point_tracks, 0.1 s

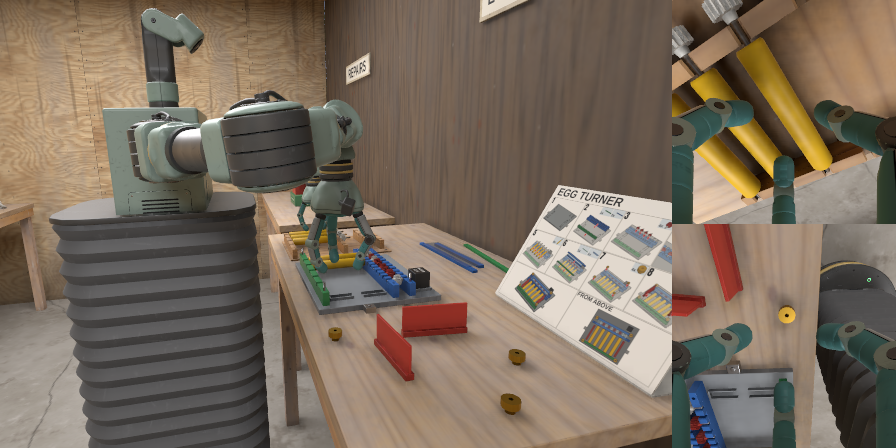R 4 68 761, 2 98 21, -95 -4 32, 55, tips 0 -36 147, 31 18 147, -31 18 146. L -71 12 1470, 2 98 21, 24 20 -95, 53, tips 0 34 147, 30 -17 147, -30 -17 147. Base. Camera 387, -2 -98 -21
0: (335.8, 194.9, 0.736)
1: (357.1, 261.3, 0.749)
2: (318.1, 258.4, 0.773)
3: (0.000, -0.036, 0.147)
4: (0.031, 0.018, 0.147)
5: (-0.031, 0.018, 0.146)
10: (313.8, 192.8, 1.445)
11: (316.9, 228.6, 1.435)
12: (312.9, 224.4, 1.504)
13: (0.000, 0.034, 0.147)
14: (0.030, -0.017, 0.147)
15: (-0.030, -0.017, 0.147)
base: (0.000, 0.000, 0.000)

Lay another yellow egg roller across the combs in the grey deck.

0: (335.9, 194.9, 0.736)
1: (357.1, 261.4, 0.749)
2: (318.2, 258.4, 0.773)
5: (-0.030, 0.018, 0.146)
10: (313.7, 193.7, 1.449)
11: (316.8, 229.4, 1.440)
12: (312.9, 225.1, 1.509)
14: (0.030, -0.018, 0.147)
15: (-0.030, -0.018, 0.147)
